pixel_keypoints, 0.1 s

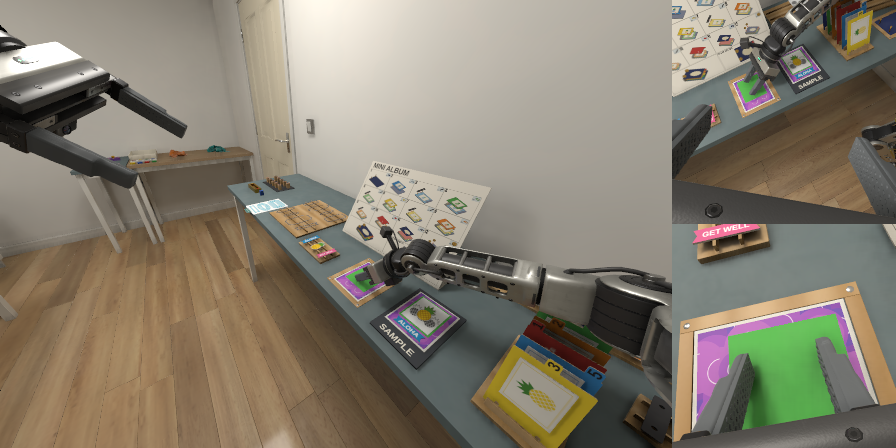R 90 144 655, -42 35 84, 81 -27 52, 50. L -223 -93 273, 76 44 48, 3 71 -70, 110. Base. Camera 1247, 0 -89 -46

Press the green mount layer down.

R555562504521582503538567503 L175273504283430504342352503 B500500500
